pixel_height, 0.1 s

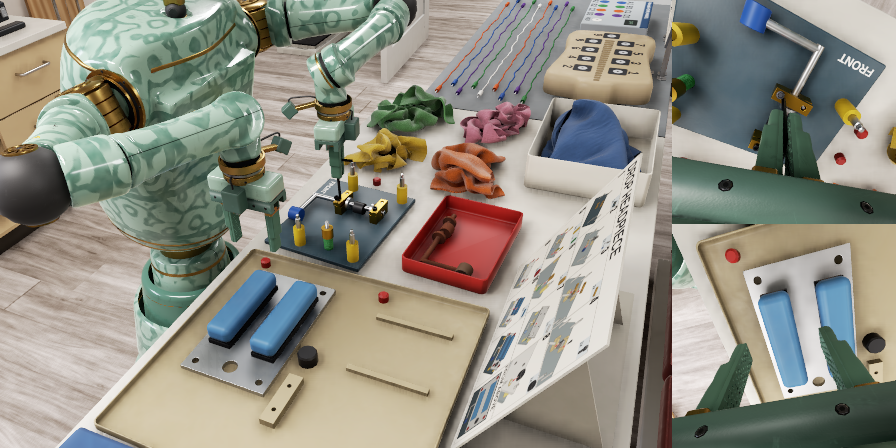R -165 596 826, 1 100 0, 90 0 -44, 64. L -33 627 1086, 0 100 1, 29 -1 96, 4. Base. Camera 737, -3 57 82, 100 6 0

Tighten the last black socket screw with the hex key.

R254237141 L337169110500559501496 B500500500
